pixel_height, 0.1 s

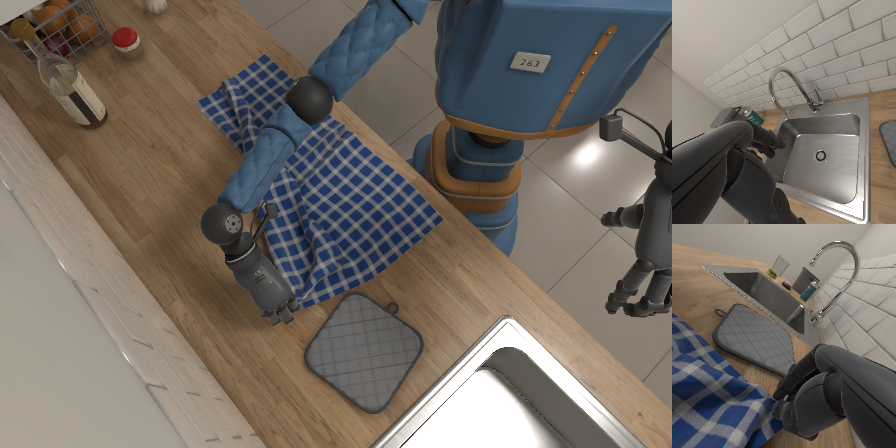R -103 946 220, 10 99 -12, 58 -15 -80, 0, tips 19 44 121, 25 59 125, 6 59 125, -13 52 121. L 365 604 195, 0 100 0, 6 0 100, 96, tips 17 13 122, 29 -106 123, 6 -107 125, -18 -107 121. Camera 990, 0 92 38, 100 0 0

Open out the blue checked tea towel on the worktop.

R282305037499499500501t504531482i498475489m500488494r500501500 L616261385
